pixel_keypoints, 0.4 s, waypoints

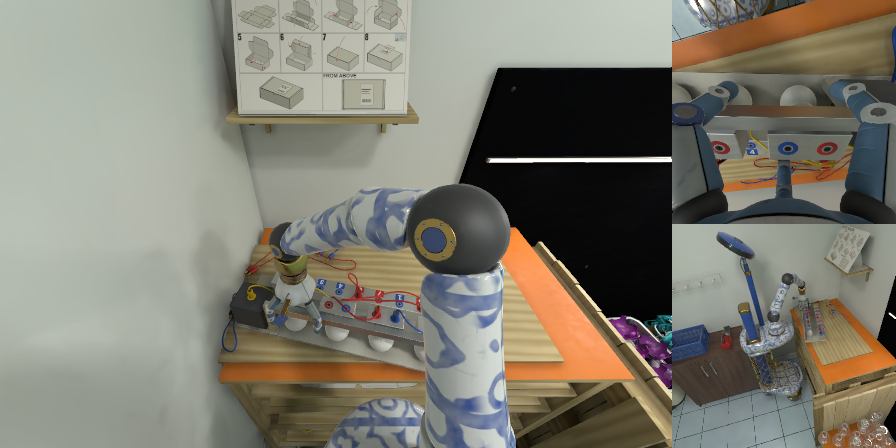R -93 225 683, 0 76 65, -74 -44 51, 111, tips 0 -64 147, 55 32 147, -55 32 146. Base. Head 0 40. Camera 1607, 0 -76 -64

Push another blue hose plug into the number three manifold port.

R471593486493659491458614486t500499500i500500500m500500500 B500500500
